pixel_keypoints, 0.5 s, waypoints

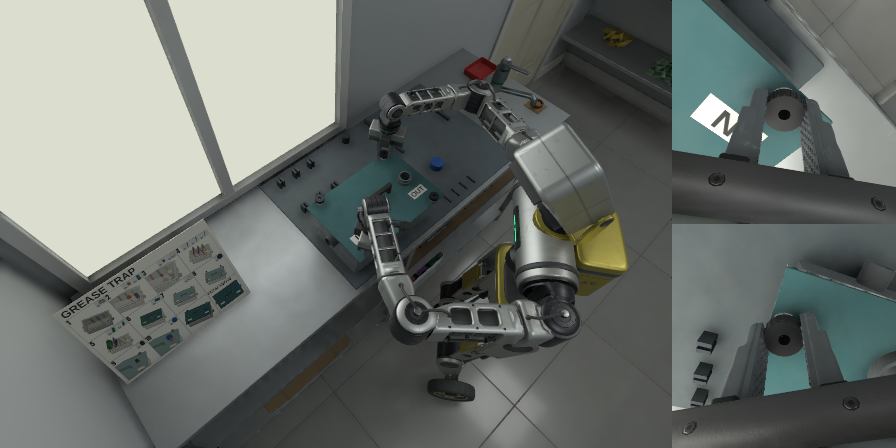R 162 -236 1347, -1 51 86, 95 28 -15, 27. L 94 68 1167, -1 51 86, -30 82 -49, 27. Base. Camera 1219, 1 -51 -86

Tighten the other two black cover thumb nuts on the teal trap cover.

R551355500538390501556398498 L535502500529547497534520503 B500500500
